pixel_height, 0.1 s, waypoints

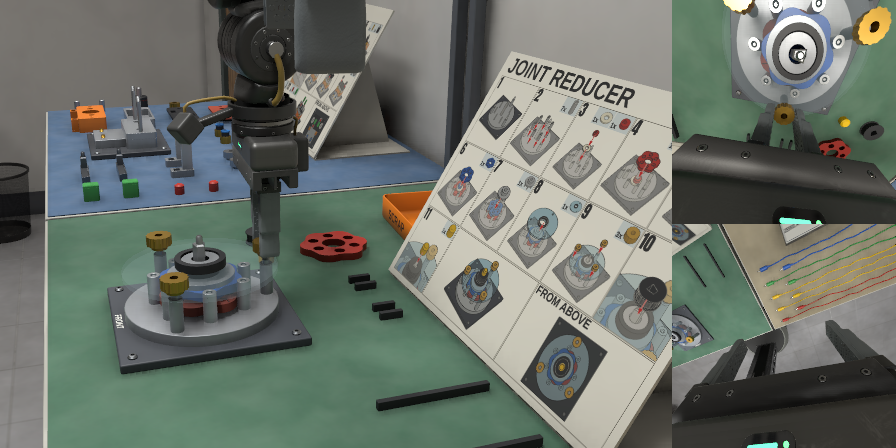R -11 29 307, 0 100 0, 16 0 -99, 110. L -74 314 817, 0 100 0, -29 0 96, 26. Base. Camera 398, 0 34 94, 100 -1 0

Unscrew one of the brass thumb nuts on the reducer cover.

R302011370 L264239084500465500474 B500500500
